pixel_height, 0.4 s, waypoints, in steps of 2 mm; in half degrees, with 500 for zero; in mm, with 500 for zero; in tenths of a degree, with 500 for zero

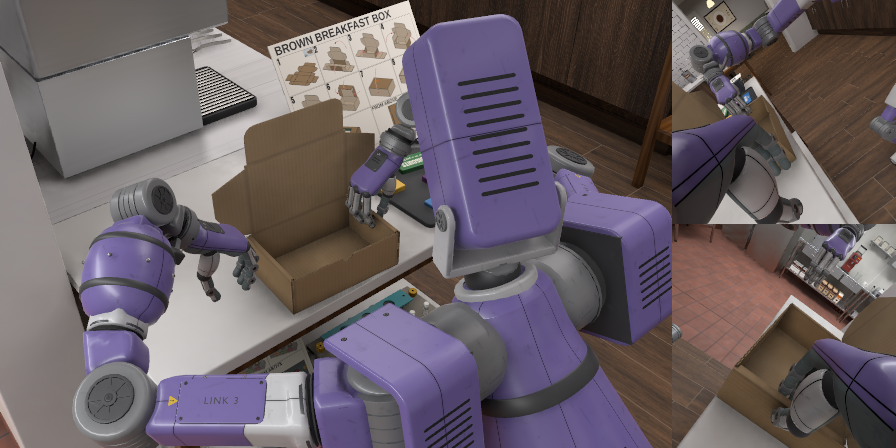R 61 853 1141, 0 100 0, -80 0 -61, 5, tips 15 37 124, 21 57 125, 4 57 125, -12 56 121. L -182 789 876, 0 100 0, -82 0 -57, 36, tips 15 -21 124, 21 -72 125, 4 -73 125, -12 -73 121. Base. Camera 1783, -1 60 80, 100 2 0

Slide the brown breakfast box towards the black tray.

R386207465500498500495t501513496i499493498m500496498r500498499 L229287497500500500501t500500500i500500500m500500500r500500500 B500500500
